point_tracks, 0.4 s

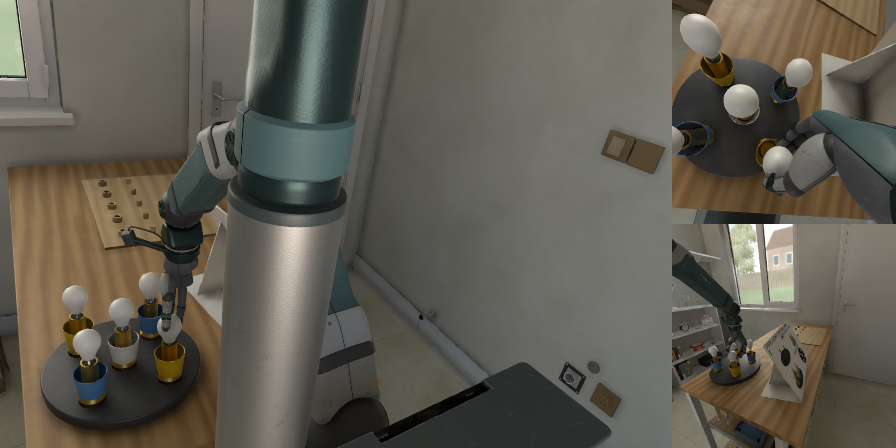R -318 190 961, -8 98 -18, -14 17 98, 38, tips 16 19 124, 22 72 125, 5 72 125. Base. Camera 796, 14 -88 -44
0: (176.9, 259.9, 0.983)
1: (165.7, 322.7, 0.932)
2: (171.4, 322.0, 0.989)
3: (0.016, 0.019, 0.124)
4: (0.022, 0.072, 0.125)
5: (0.005, 0.072, 0.125)
base: (0.000, 0.000, 0.000)

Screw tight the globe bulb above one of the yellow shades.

0: (205.7, 271.2, 0.964)
1: (161.1, 320.9, 0.944)
2: (178.5, 325.8, 0.978)
3: (0.018, 0.033, 0.122)
4: (0.020, 0.064, 0.124)
5: (0.005, 0.067, 0.124)
